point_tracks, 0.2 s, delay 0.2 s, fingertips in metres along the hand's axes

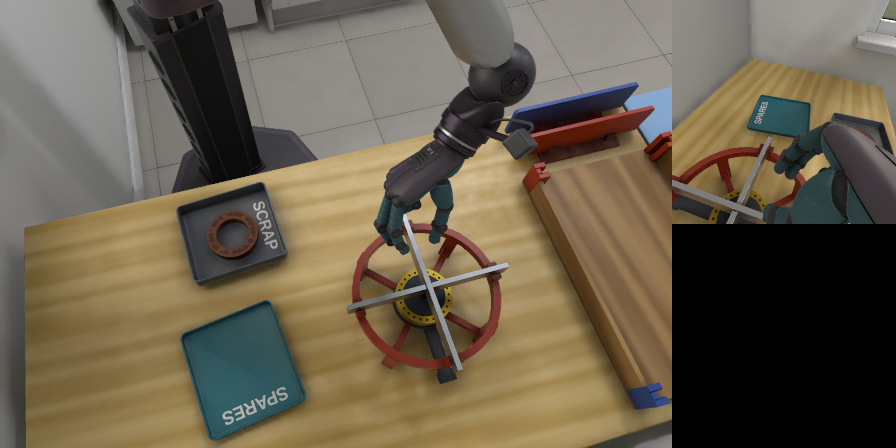R 115 21 676, 11 80 59, -97 22 -11, 32, tips 15 23 125, 22 69 126, 6 71 125, -10 42 58, -22 41 53. Camera 807, 0 -41 -91
0: (415.8, 162.8, 0.606)
1: (434.9, 233.9, 0.679)
2: (399.4, 242.3, 0.673)
3 thumb: (0.015, 0.023, 0.125)
4 index: (0.022, 0.069, 0.126)
5 middle: (0.006, 0.071, 0.125)
6 ring: (-0.010, 0.042, 0.058)
7 little: (-0.022, 0.041, 0.053)

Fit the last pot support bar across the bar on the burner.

0: (395.9, 122.6, 0.596)
1: (423.7, 201.5, 0.663)
2: (377.9, 211.8, 0.655)
3 thumb: (0.015, 0.017, 0.125)
4 index: (0.023, 0.077, 0.125)
5 middle: (0.006, 0.077, 0.125)
6 ring: (-0.010, 0.041, 0.063)
7 little: (-0.022, 0.040, 0.058)
